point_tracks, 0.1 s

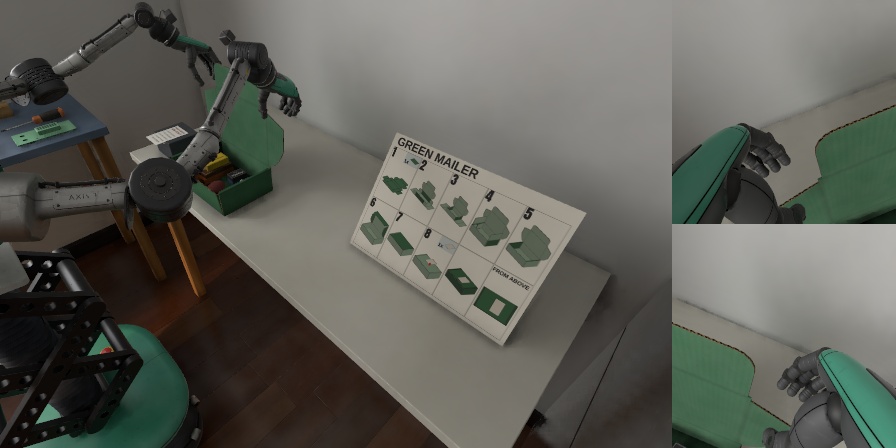R -161 -297 961, -24 54 81, 71 -47 52, 45, tips 15 17 125, 21 76 126, 4 77 126, -13 77 122, -27 80 110. L -387 -445 1129, 25 85 46, -66 50 -56, 45, tips 15 -17 124, 21 -77 125, 4 -77 125, -13 -78 121, -28 -80 109. Base. Camera 1477, 1 -75 -66
0: (278.7, 69.2, 0.864)
1: (263.1, 113.2, 0.944)
2: (282.9, 105.6, 0.978)
3: (0.015, 0.017, 0.125)
4: (0.021, 0.076, 0.126)
5: (0.004, 0.077, 0.126)
6: (-0.013, 0.077, 0.122)
7: (-0.027, 0.080, 0.110)
10: (191.9, 35.1, 1.073)
11: (199.5, 80.6, 1.110)
12: (217.6, 74.8, 1.147)
13: (0.015, -0.017, 0.124)
14: (0.021, -0.077, 0.125)
15: (0.004, -0.077, 0.125)
16: (-0.013, -0.078, 0.121)
17: (-0.028, -0.080, 0.109)
base: (0.000, 0.000, 0.000)

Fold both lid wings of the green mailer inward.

0: (279.1, 79.8, 0.880)
1: (264.7, 121.9, 0.961)
2: (282.3, 114.8, 0.992)
3: (0.015, 0.023, 0.124)
4: (0.021, 0.072, 0.125)
5: (0.004, 0.074, 0.125)
6: (-0.013, 0.072, 0.122)
7: (-0.027, 0.074, 0.110)
10: (193.3, 44.0, 1.088)
11: (201.4, 88.4, 1.126)
12: (218.0, 82.8, 1.160)
13: (0.015, -0.022, 0.124)
14: (0.021, -0.074, 0.125)
15: (0.004, -0.075, 0.125)
16: (-0.013, -0.072, 0.121)
17: (-0.028, -0.074, 0.109)
